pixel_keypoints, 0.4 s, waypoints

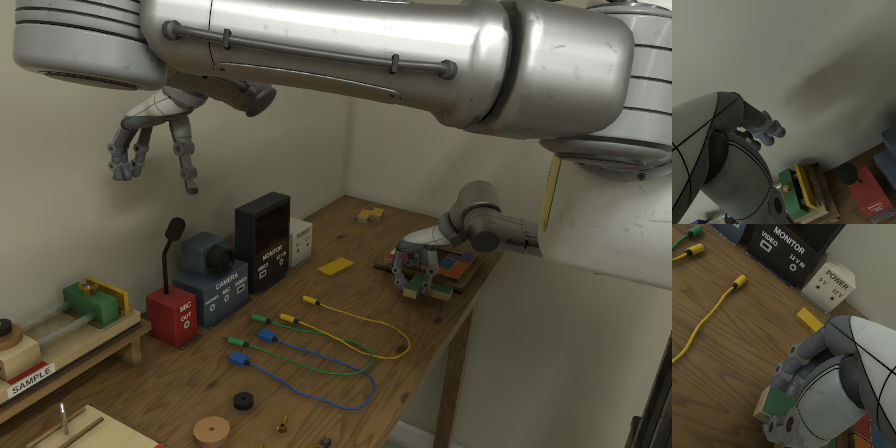R 160 129 1188, -6 92 39, -85 -25 45, 24, tips 15 27 134, 26 67 136, 7 68 135, -11 44 64. L -267 -72 864, -6 92 39, 91 21 -37, 104, tips 9 10 133, 25 -112 135, 6 -113 135, -11 -113 131. Base. Camera 621, 6 -92 -40

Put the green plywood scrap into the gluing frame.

R590476543587554541579547542t502522494i498488496m499490496r500501497 L322312500359440500296418500 B500500500
